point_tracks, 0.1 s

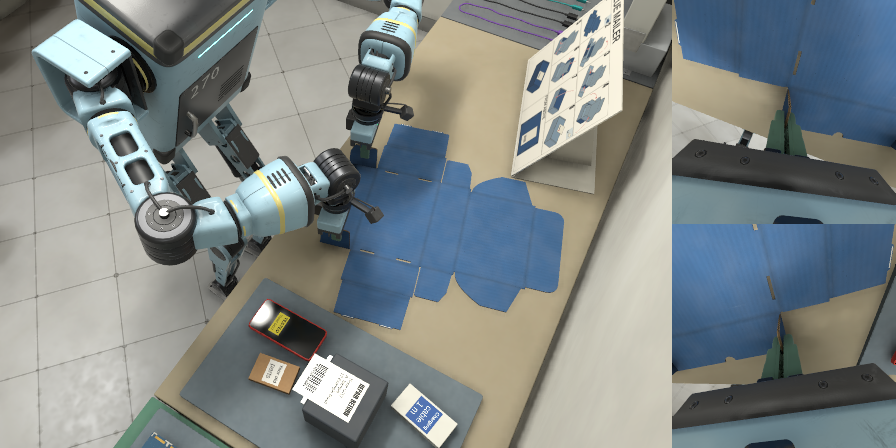R 3 20 1198, 2 54 84, -29 81 -51, 3. L 70 -171 1319, 1 54 84, -29 81 -52, 3. Base. Camera 1072, -2 -54 -84
0: (335.6, 200.2, 1.096)
1: (338.0, 227.9, 1.203)
2: (334.9, 236.6, 1.192)
10: (366.6, 114.5, 1.218)
11: (363.4, 154.0, 1.313)
12: (365.9, 146.9, 1.325)
base: (0.000, 0.000, 0.000)

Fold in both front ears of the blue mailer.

0: (335.2, 200.5, 1.098)
1: (337.4, 228.5, 1.205)
2: (334.7, 236.2, 1.194)
10: (366.4, 115.4, 1.220)
11: (363.4, 154.2, 1.316)
12: (365.6, 147.9, 1.326)
